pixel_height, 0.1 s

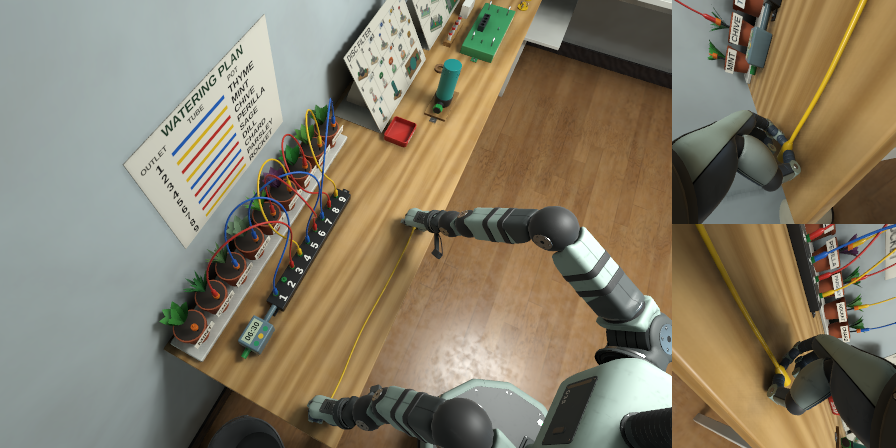R 234 1152 625, 15 94 30, -89 0 46, 1, tips 15 28 89, 17 48 91, 6 36 56, -9 34 51. L -46 1152 85, -16 94 -30, 89 1 -46, 1, tips 14 -29 89, 16 -48 91, 5 -36 56, -8 -34 50. Base. Camera 1151, -1 88 48, 100 1 0

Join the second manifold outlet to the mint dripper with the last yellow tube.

R414225000500500500499t501508497i500491496m500500499r500500499 L320416000500500500499t501492497i501509496m500500498r500500499 B500500500
